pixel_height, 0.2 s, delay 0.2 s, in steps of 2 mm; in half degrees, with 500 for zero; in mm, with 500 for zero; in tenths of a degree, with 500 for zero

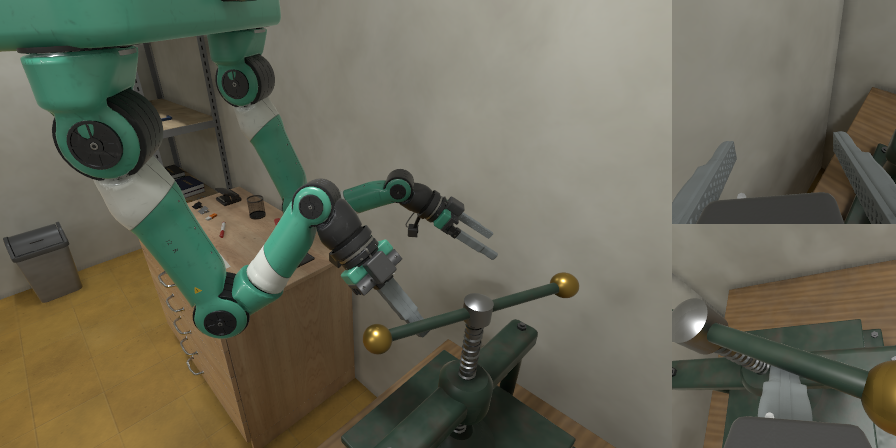R 106 424 439, 60 73 -32, -74 36 -57, 0. L 324 480 754, 82 54 -19, -23 0 -97, 80. Base. Camera 1671, -2 48 88, 100 5 0

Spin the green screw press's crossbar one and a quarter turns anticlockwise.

R485373624500523513500 L488242595500500500500 B500500500
